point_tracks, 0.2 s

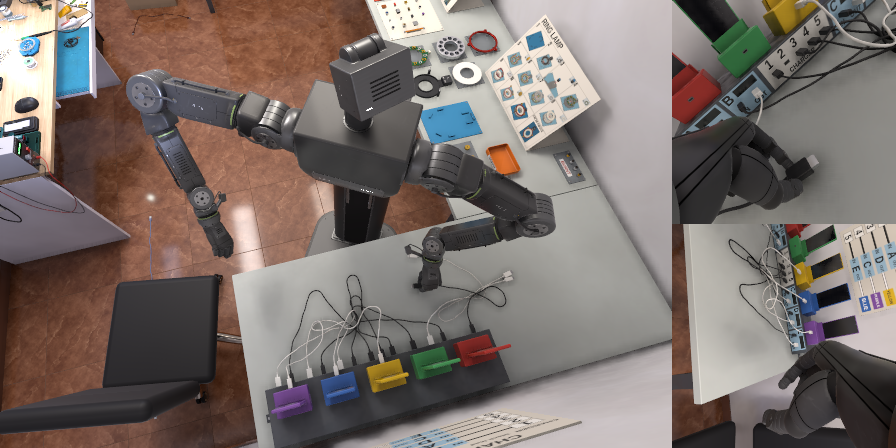R -355 87 1196, -28 64 72, 74 62 -26, 15, tips 13 20 105, 13 59 105, 6 37 62, -8 34 55, -18 33 50. L 291 211 1316, -9 39 92, -11 -92 38, 6, tips 14 -26 104, 15 -50 106, 6 -38 52, -9 -36 47, -18 -36 42. Base. Camera 2103, -1 -38 -93
0: (224.0, 226.5, 1.110)
1: (217.6, 247.2, 1.201)
2: (225.1, 254.4, 1.192)
3: (0.013, 0.020, 0.105)
4: (0.013, 0.059, 0.105)
5: (0.006, 0.037, 0.062)
6: (-0.008, 0.034, 0.055)
7: (-0.018, 0.033, 0.050)
10: (431.2, 275.2, 1.206)
11: (419.1, 280.8, 1.321)
12: (420.6, 288.0, 1.311)
13: (0.014, -0.026, 0.104)
14: (0.015, -0.050, 0.106)
15: (0.006, -0.038, 0.052)
16: (-0.009, -0.036, 0.047)
17: (-0.018, -0.036, 0.042)
base: (0.000, 0.000, 0.000)

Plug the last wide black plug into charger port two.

0: (224.0, 226.5, 1.110)
1: (217.6, 247.2, 1.201)
2: (225.1, 254.4, 1.191)
5: (0.006, 0.036, 0.061)
7: (-0.018, 0.033, 0.049)
10: (430.0, 275.9, 1.216)
11: (418.3, 282.1, 1.329)
12: (419.4, 287.8, 1.322)
13: (0.016, -0.041, 0.099)
14: (0.015, -0.035, 0.100)
